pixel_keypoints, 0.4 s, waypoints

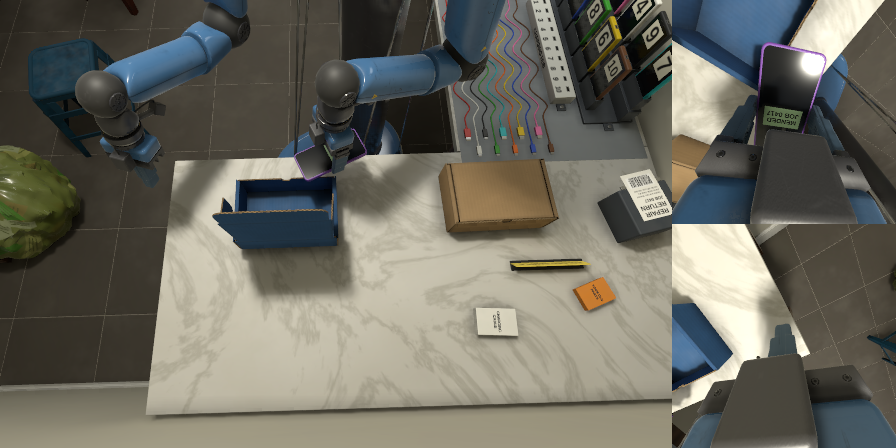R -406 -98 802, -6 54 84, -96 -26 9, 0. L -14 -161 826, -7 34 94, -43 -86 27, 74. Base. Camera 857, -1 -31 -95

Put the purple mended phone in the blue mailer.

R293373501320434501311430501 L447430476447439480447491480 B500500500
